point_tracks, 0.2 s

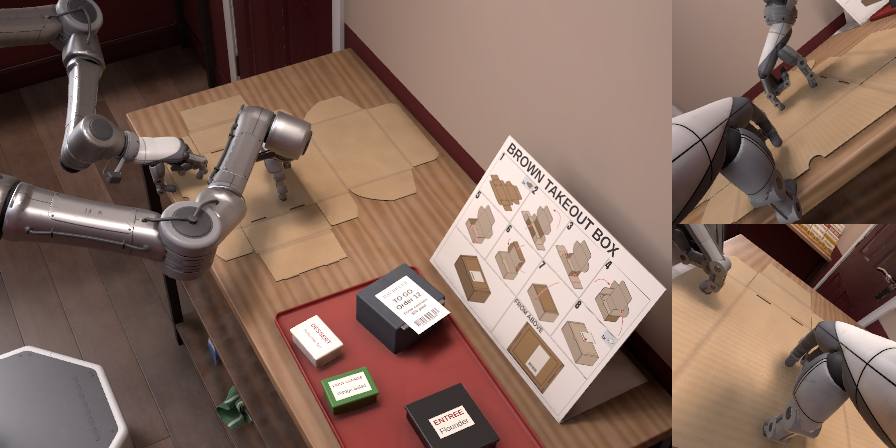R -129 -91 1969, 3 71 71, -29 -67 68, 50, tips 11 6 134, 15 98 135, 7 47 79, -11 44 69. L -316 -85 1967, 30 60 74, -89 45 -1, 29, tips 15 -19 122, 16 -83 124, 7 -47 80, -11 -43 71. Base. Camera 1333, -1 -71 -70
0: (270.0, 136.7, 1.884)
1: (278.3, 190.9, 1.945)
2: (270.4, 169.9, 1.993)
3: (0.011, 0.006, 0.134)
4: (0.015, 0.098, 0.135)
5: (0.007, 0.047, 0.079)
6: (-0.011, 0.044, 0.069)
10: (161.5, 145.6, 1.879)
11: (175.8, 188.4, 1.967)
12: (196.5, 177.9, 1.968)
13: (0.015, -0.019, 0.122)
14: (0.016, -0.083, 0.124)
15: (0.007, -0.047, 0.080)
16: (-0.011, -0.043, 0.071)
base: (0.000, 0.000, 0.000)

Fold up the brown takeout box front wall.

0: (270.8, 146.9, 1.898)
1: (278.6, 202.1, 1.955)
2: (269.8, 178.4, 2.009)
3: (0.010, 0.000, 0.134)
4: (0.016, 0.102, 0.136)
5: (0.007, 0.047, 0.078)
10: (165.9, 146.2, 1.884)
11: (179.9, 188.9, 1.973)
12: (200.7, 178.4, 1.973)
14: (0.016, -0.082, 0.124)
15: (0.007, -0.047, 0.081)
16: (-0.011, -0.043, 0.072)
